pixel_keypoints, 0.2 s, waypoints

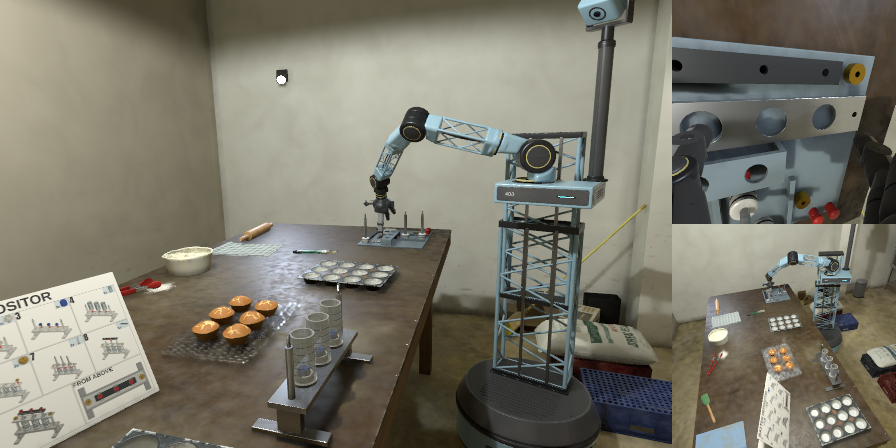R 269 7 2421, 14 85 50, 31 -52 80, 152, tips 0 -89 176, 30 122 159, 0 88 178, -30 124 157. Base. Camera 566, -3 -98 -20

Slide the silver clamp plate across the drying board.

R545474501544515501550491501t500500500i500503497m500499500 B500500500
